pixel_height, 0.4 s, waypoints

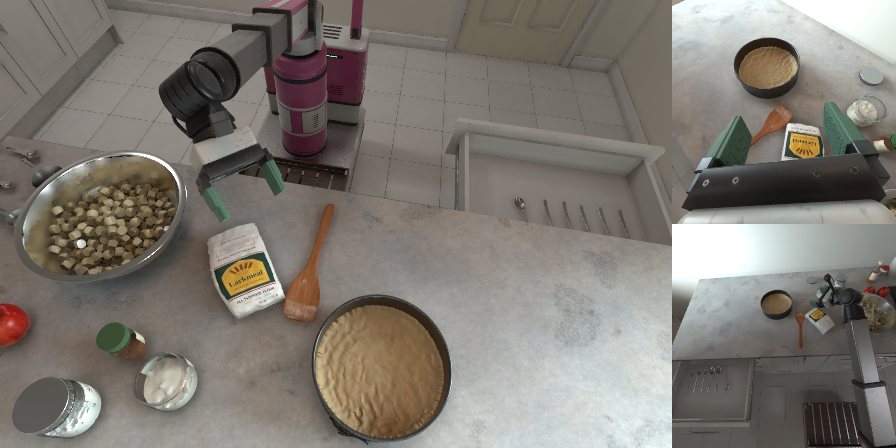R -124 461 342, 49 53 -69, -76 -14 -64, 89. Camera 857, 2 84 54, 100 -2 0

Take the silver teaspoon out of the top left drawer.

R337180385495465528496
